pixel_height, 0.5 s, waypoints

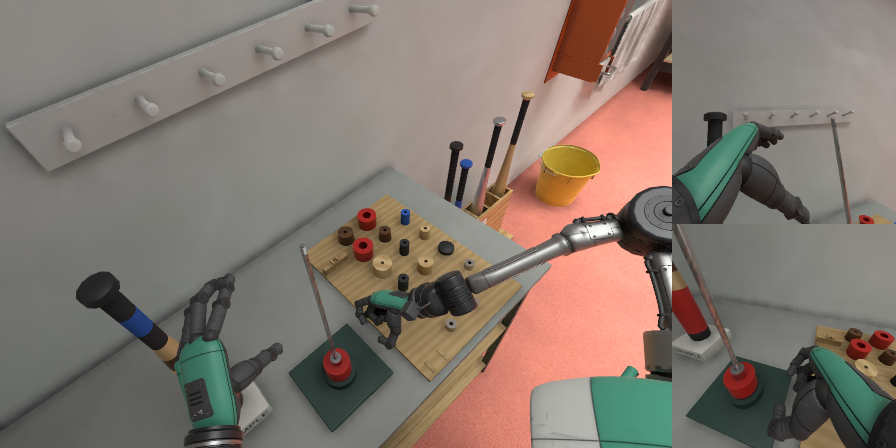R -10 735 330, -42 83 -37, -64 2 77, 25, tips 17 19 107, 16 75 107, 7 43 71, -10 41 61, -21 40 55. L -163 427 223, 21 44 87, 45 75 -48, 96, tips 15 12 123, 21 -106 124, 4 -106 125, -13 -107 122, -28 -104 102. Base. Camera 839, -9 75 66, 99 11 0

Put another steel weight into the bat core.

R447305079501499500501t500500500i500501500m500501503r500499506l500499505 L250316412500500500500i500500500m500500500 B500500500
